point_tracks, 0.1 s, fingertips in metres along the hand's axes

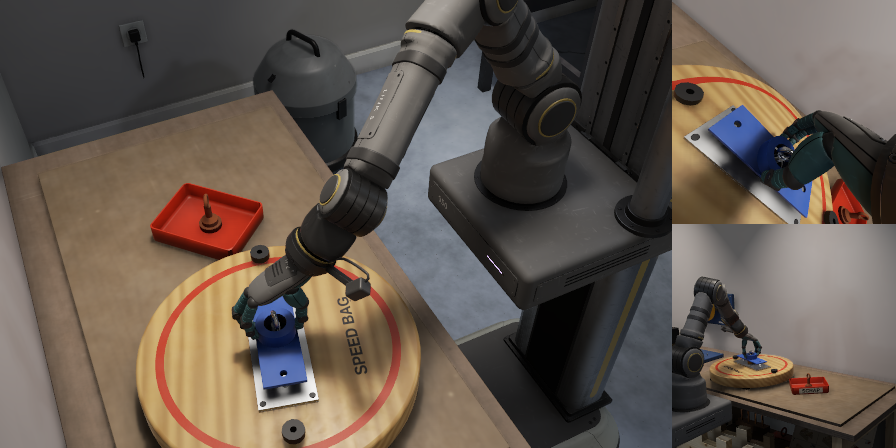R -78 133 974, 2 71 70, -98 14 -11, 44, tips 12 11 104, 18 67 105, 3 68 105. Base. Camera 1752, -2 -71 -70
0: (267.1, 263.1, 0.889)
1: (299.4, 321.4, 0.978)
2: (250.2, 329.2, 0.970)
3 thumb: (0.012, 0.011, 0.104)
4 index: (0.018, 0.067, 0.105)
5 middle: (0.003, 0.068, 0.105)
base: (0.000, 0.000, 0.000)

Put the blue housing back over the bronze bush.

0: (267.7, 264.9, 0.892)
1: (294.2, 323.8, 0.979)
2: (256.5, 329.8, 0.974)
3 thumb: (0.013, 0.026, 0.102)
4 index: (0.017, 0.059, 0.104)
5 middle: (0.003, 0.063, 0.104)
